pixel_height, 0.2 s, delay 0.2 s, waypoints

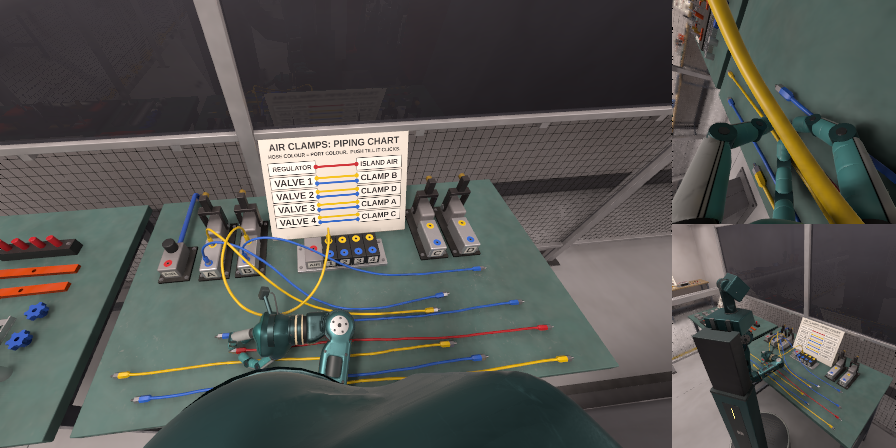R -220 665 173, -79 62 -6, 61 79 4, 25, tips 0 -21 152, 18 10 152, -18 11 153. Base. Head -34 51. Camera 689, 0 78 63, 100 0 0

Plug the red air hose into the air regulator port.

R241346017500500500499t500500499i500500500m499500499 B500500500
